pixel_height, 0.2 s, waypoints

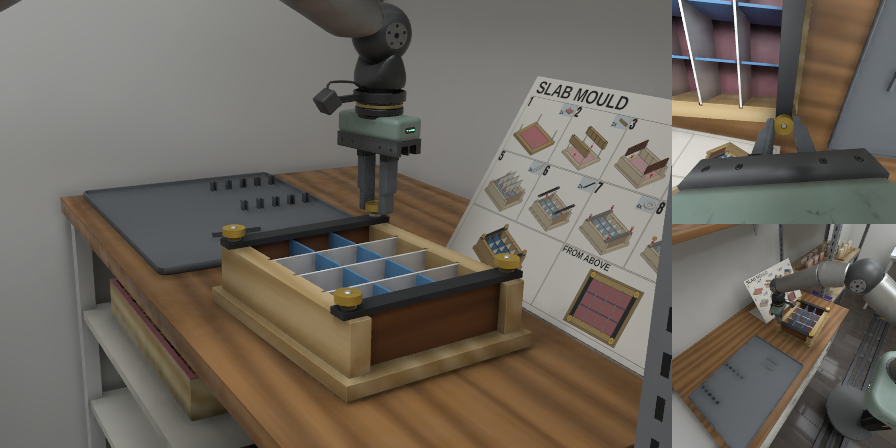R 59 293 1088, 0 100 0, -68 0 74, 25. Base. Camera 400, 0 29 96, 100 -2 0

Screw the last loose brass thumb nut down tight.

R376201108500499500509 B500500500
